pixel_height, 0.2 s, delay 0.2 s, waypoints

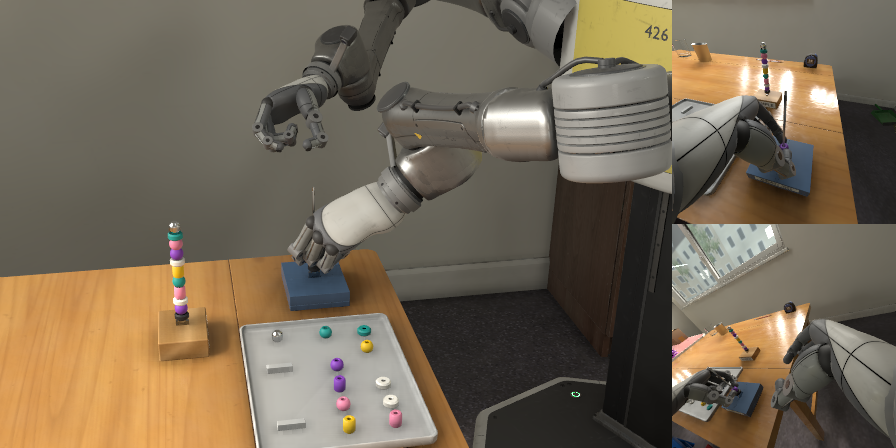R -64 478 1306, 15 53 -83, -98 0 -18, 15, tips 16 29 122, 18 73 123, 7 47 80, -11 44 71. L -32 565 1118, -38 82 43, 75 0 66, 3, tips 17 -37 122, 19 -63 124, 7 -48 68, -11 -47 60. Base. Camera 617, 0 42 91, 100 0 0

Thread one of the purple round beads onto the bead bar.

R293148140500500500501t500500500i500500500m500500500r500500500 L312256053499499499502t500501500i500499500m500500500r500501501 B500500500
